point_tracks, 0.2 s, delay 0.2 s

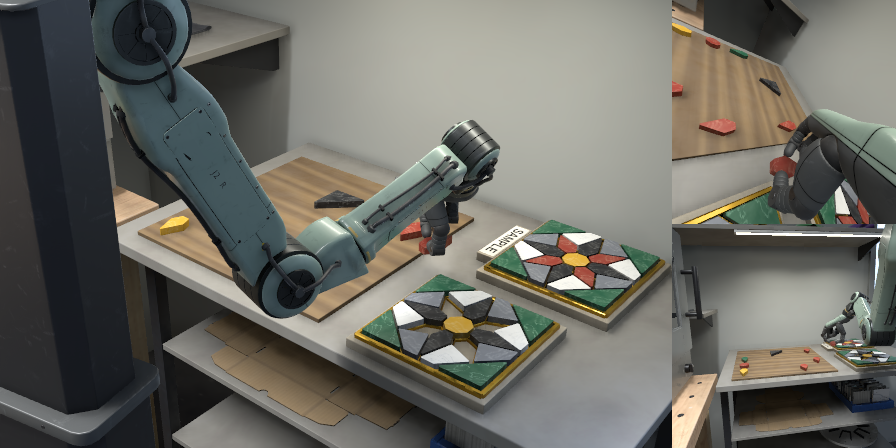R 162 35 1518, -1 88 48, -10 -48 87, 15, tips 22 32 129, 23 78 131, 8 54 76, -13 52 68. Base. Camera 821, 1 -88 -47
0: (434.3, 180.4, 1.461)
1: (431.8, 248.8, 1.503)
2: (427.9, 238.6, 1.534)
3: (0.022, 0.032, 0.129)
4: (0.023, 0.078, 0.131)
5: (0.008, 0.054, 0.076)
6: (-0.013, 0.052, 0.068)
base: (0.000, 0.000, 0.000)

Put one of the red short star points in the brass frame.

0: (464.5, 207.7, 1.389)
1: (458.9, 276.6, 1.436)
2: (458.8, 270.3, 1.454)
3: (0.023, 0.041, 0.125)
4: (0.025, 0.067, 0.126)
